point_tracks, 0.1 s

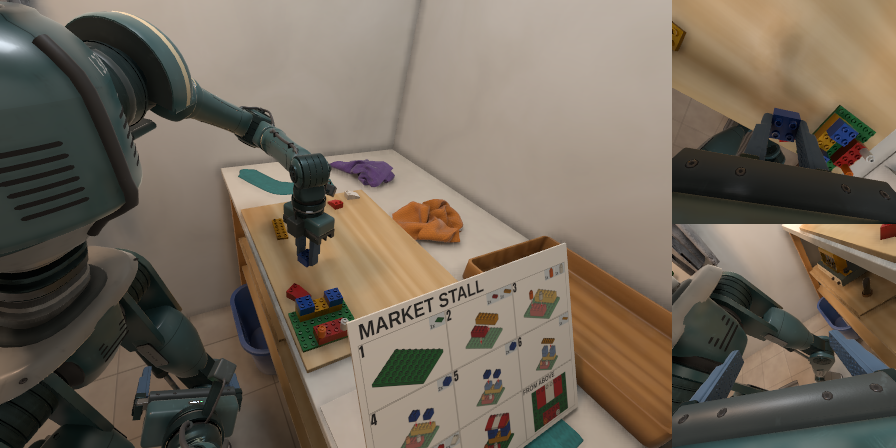R -239 245 512, -45 -14 88, 86 18 47, 110. L -65 71 713, -7 82 56, 72 44 -54, 30. Base. Camera 1361, 8 -82 -57
0: (191.8, 425.9, 0.406)
1: (142.0, 375.7, 0.481)
2: (228.9, 372.3, 0.543)
10: (307.6, 209.5, 0.645)
11: (313.9, 259.9, 0.699)
12: (298.9, 249.0, 0.726)
base: (0.000, 0.000, 0.000)

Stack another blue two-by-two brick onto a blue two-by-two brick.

0: (191.8, 426.0, 0.406)
1: (142.0, 375.7, 0.481)
2: (228.8, 372.3, 0.543)
10: (322.3, 217.9, 0.611)
11: (322.3, 267.2, 0.672)
12: (317.2, 261.8, 0.685)
